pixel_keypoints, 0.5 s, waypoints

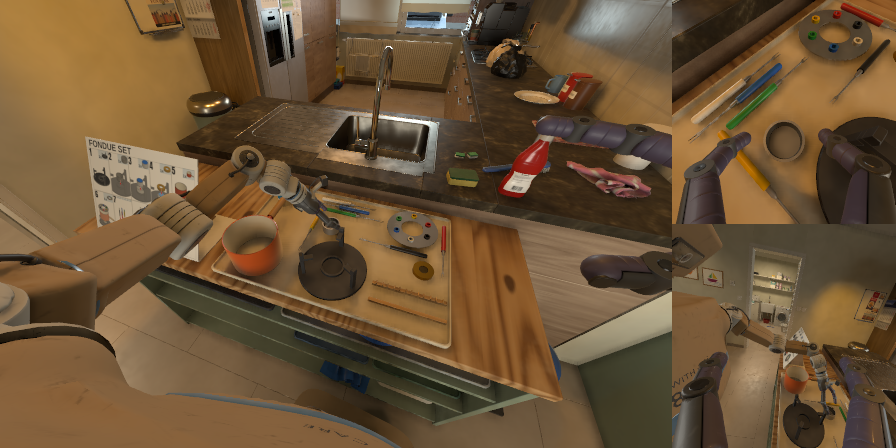R 173 -31 167, -94 -18 28, 31 -77 56, 126, tips 0 -74 146, 0 74 147. L -20 -24 748, 54 37 75, 44 63 -63, 78, tips 0 48 147, 0 -46 147. Base. Head 22 45. Camera 585, 0 -70 -71

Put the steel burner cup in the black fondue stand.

R916474500777568501717353500 L470476539500515531486484536t500501500i500500500 B500500500 E500499
